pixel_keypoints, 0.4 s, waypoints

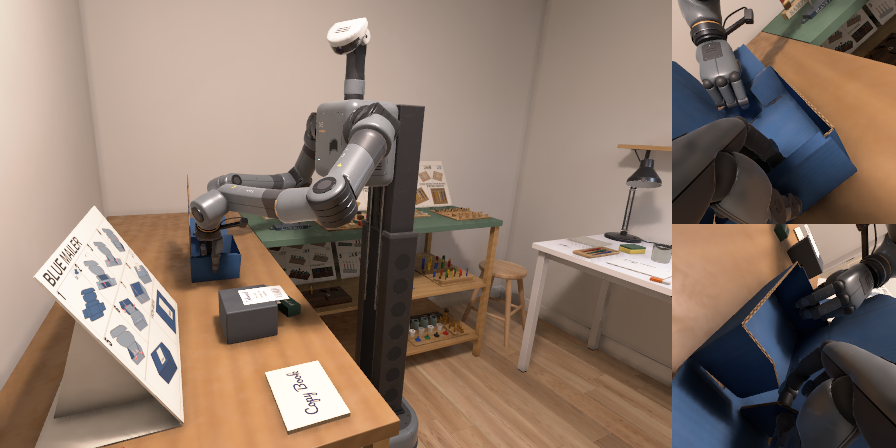R -461 69 1285, -43 90 8, 29 22 -93, 0, tips 18 37 108, 24 51 109, 6 45 64, -14 43 56. L -355 121 1097, -6 97 24, 34 25 -91, 7, tips 17 -34 123, 25 -58 123, 6 -58 122, -14 -43 54. Base. Camera 452, 4 -97 -25

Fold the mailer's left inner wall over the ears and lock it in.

R379484500365529500365532500t500496500i500504500m500500500r500500500 L377506502379566506379563499t502474489i499508497m500504498r500500502 B500500501
